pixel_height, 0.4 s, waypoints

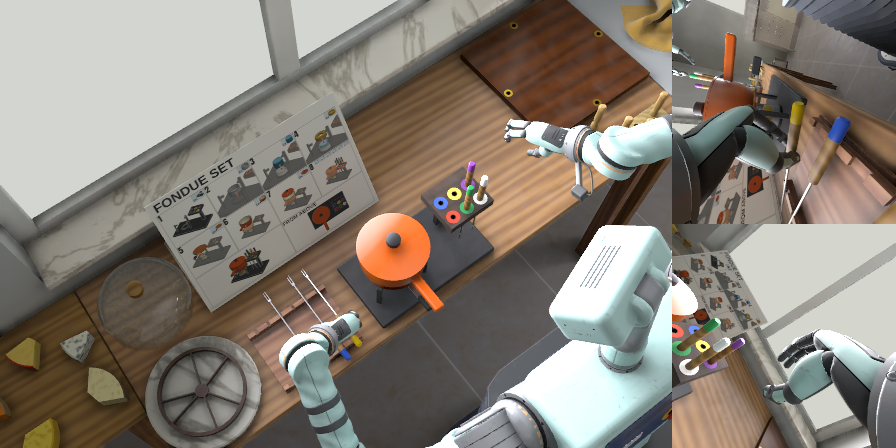R 291 1238 764, -28 89 35, -79 -42 44, 38, tips 12 14 104, 18 64 105, 3 65 106. L -54 1512 514, -14 87 46, -86 12 -49, 3, tips 13 -27 104, 13 -49 105, 6 -37 56. Base. Camera 1558, -4 90 44, 100 5 0

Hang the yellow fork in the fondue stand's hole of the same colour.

R520144320500500500501t500500500i500501500m500500500 L340303141492486484497t501495498i501505499m500499499 B500500500
